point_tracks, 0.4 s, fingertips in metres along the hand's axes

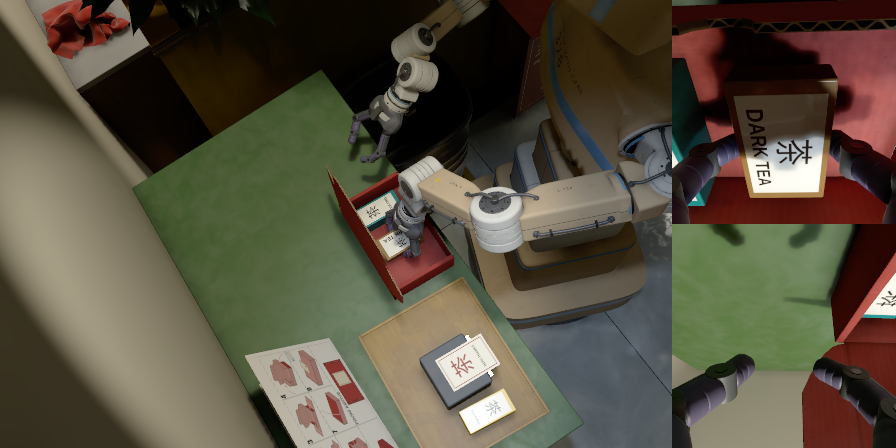R 54 -175 1714, -50 59 63, 48 80 -37, 40, tips 0 -28 146, 0 28 146. L 148 39 1734, -10 43 90, 50 80 -33, 53, tips 0 35 146, 0 -34 146. Base. Camera 2549, -14 -33 -93
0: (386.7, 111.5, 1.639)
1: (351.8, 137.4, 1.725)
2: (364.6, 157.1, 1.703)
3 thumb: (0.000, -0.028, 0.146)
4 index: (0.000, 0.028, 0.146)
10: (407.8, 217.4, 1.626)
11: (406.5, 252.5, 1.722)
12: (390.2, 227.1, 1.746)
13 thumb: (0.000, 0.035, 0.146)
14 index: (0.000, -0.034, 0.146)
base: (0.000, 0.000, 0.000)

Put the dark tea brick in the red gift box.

0: (386.7, 111.4, 1.639)
1: (351.8, 137.3, 1.726)
2: (364.7, 157.1, 1.703)
4 index: (0.000, 0.028, 0.147)
10: (408.5, 220.5, 1.642)
11: (405.4, 252.4, 1.740)
12: (392.4, 232.3, 1.759)
13 thumb: (0.000, 0.025, 0.144)
14 index: (0.000, -0.020, 0.144)
